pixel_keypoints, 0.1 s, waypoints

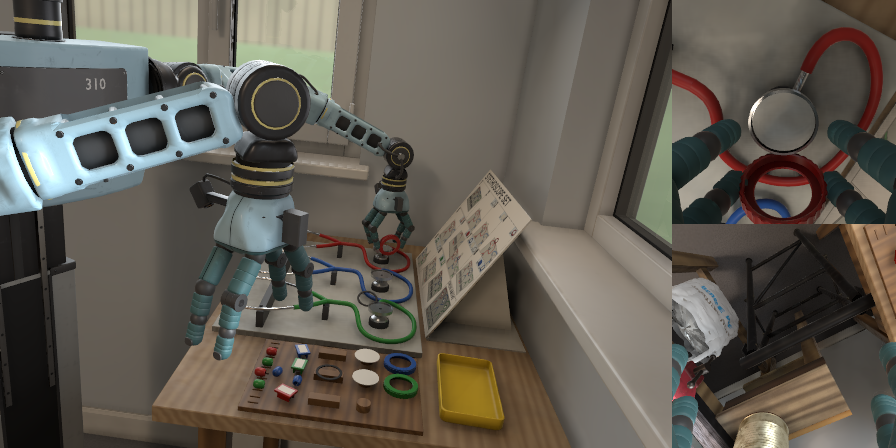R -84 94 580, -10 95 31, 54 -21 81, 112, tips 19 -66 131, 19 66 131, -19 66 131, -19 -66 131. L 125 41 1385, -9 94 32, 94 -2 34, 51, tips 19 34 131, 19 -34 131, -19 -32 131, -19 31 131. Base. Camera 522, 9 -95 -31

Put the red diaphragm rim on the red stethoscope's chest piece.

R425468501373668501456603501 L553451506561520507533521506t500499500i500500500m500504499r500496499 B500500500
